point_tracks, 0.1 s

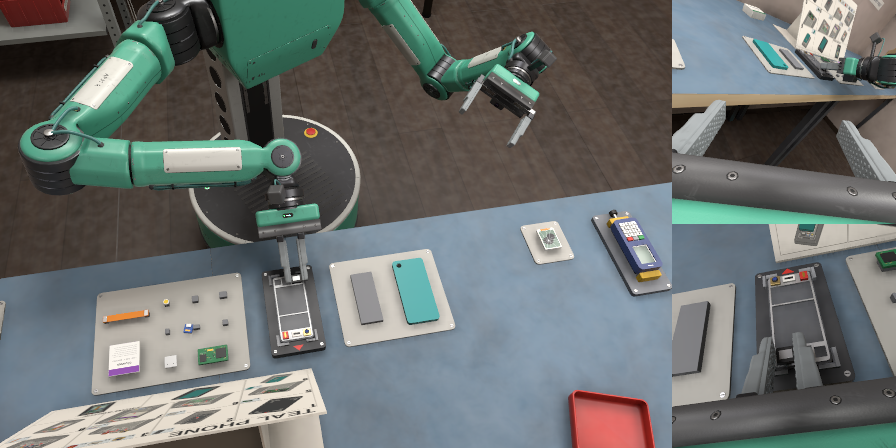R -72 91 1025, 14 99 1, -98 14 -12, 18. L 313 -204 1168, -53 79 -32, -82 -57 -4, 110. Base. Camera 1755, 2 -57 -82
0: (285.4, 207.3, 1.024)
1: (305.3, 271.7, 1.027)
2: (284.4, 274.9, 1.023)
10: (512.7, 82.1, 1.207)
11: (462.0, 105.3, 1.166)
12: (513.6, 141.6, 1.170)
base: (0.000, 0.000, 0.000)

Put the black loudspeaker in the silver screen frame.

0: (285.4, 208.3, 1.028)
1: (303.6, 272.7, 1.030)
2: (285.9, 275.4, 1.026)
10: (512.8, 82.2, 1.207)
11: (462.1, 105.4, 1.166)
12: (513.7, 141.6, 1.170)
